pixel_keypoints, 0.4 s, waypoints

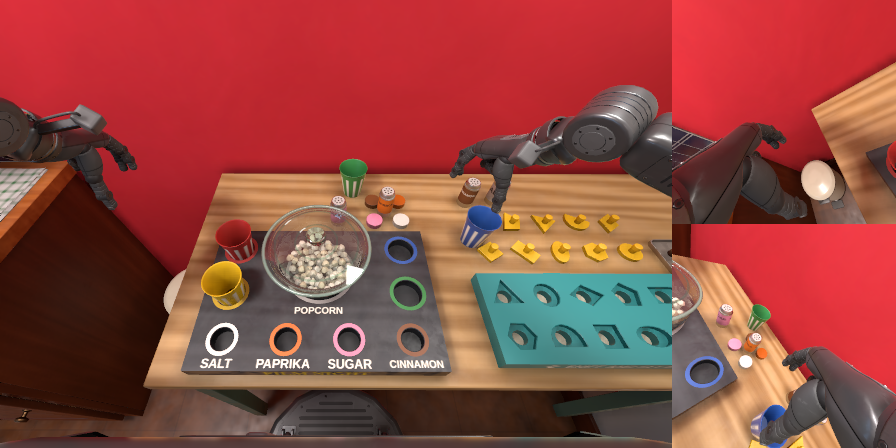R 275 -71 557, -1 62 78, -43 -71 56, 94, tips 15 -8 124, 24 101 125, 6 102 126, -10 40 66, -21 39 59. L -399 -77 523, 0 62 78, 17 77 -61, 86, tips 15 3 125, 24 -98 125, 6 -97 125, -10 -40 66, -21 -39 59. Base. Head 0 52. Camera 1472, 0 -62 -78

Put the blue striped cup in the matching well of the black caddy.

R682398615672492602638441590t500500500m500500500r500500500l500500500 L236349500276466503292410497t500500500i500500500m500500500r500500500l500500500 E500500
